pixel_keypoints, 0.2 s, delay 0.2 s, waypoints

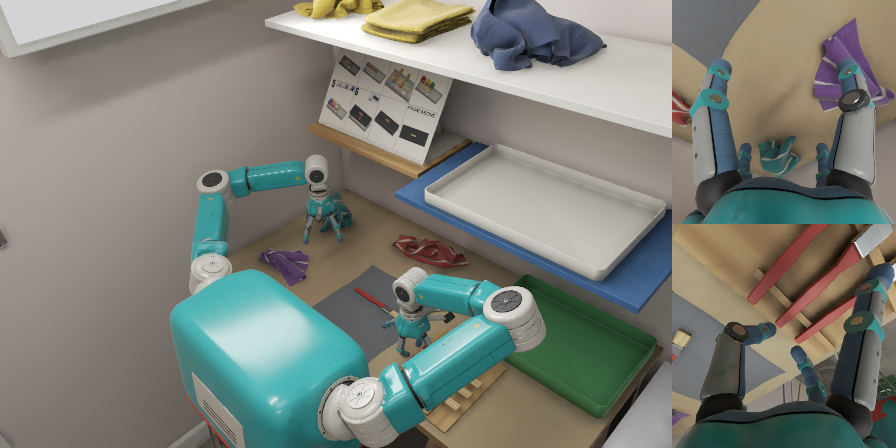R 194 313 1389, 9 80 60, -73 46 -51, 28, tips 0 -21 123, 92 0 112, 0 20 123, -96 0 108. L -37 18 1693, 9 80 59, -73 46 -51, 126, tips 0 73 123, 73 0 123, 0 -73 123, -73 0 123. Base. Camera 1153, -8 -80 -59

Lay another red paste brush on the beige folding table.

R589670456596710460581730457t500500500i504500496m500500500r500500500 L483459499469524501504490500 B500500500
